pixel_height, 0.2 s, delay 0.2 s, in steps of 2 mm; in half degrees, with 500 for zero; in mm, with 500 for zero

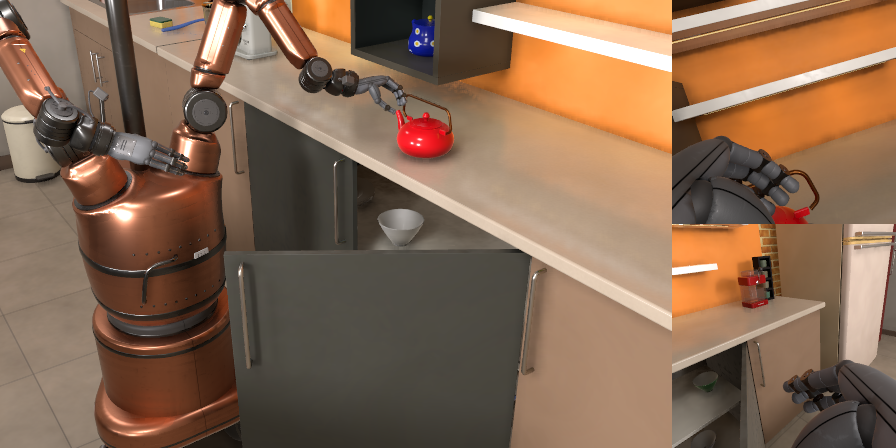R -350 575 1413, 45 60 67, 83 -1 -55, 81, tips 13 -10 103, 18 89 104, 3 90 105, -11 90 102. L 140 609 1809, 66 70 -25, -67 41 -61, 27, tips 13 -20 104, 18 -59 105, 3 -59 105, -10 -60 102. Camera 1685, -1 46 89, 100 2 0

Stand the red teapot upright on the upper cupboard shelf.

R163155553504491505500 L391107531534488503501t500500500i500500500m500500500r500500500
